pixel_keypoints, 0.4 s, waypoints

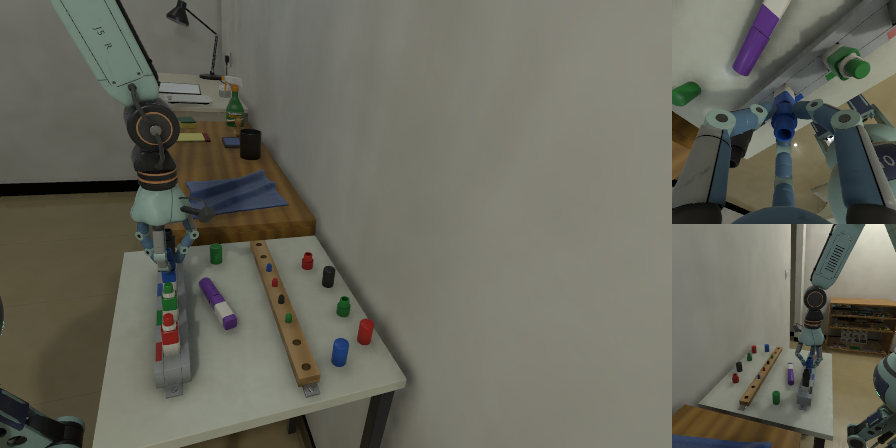R -310 65 709, -10 88 46, -74 24 -63, 21, tips 0 -18 147, 16 9 146, -17 9 147. Base. Camera 519, 11 -88 -46

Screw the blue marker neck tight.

R325463501341543510322561490t500495500i504502500m496502500 B500500500
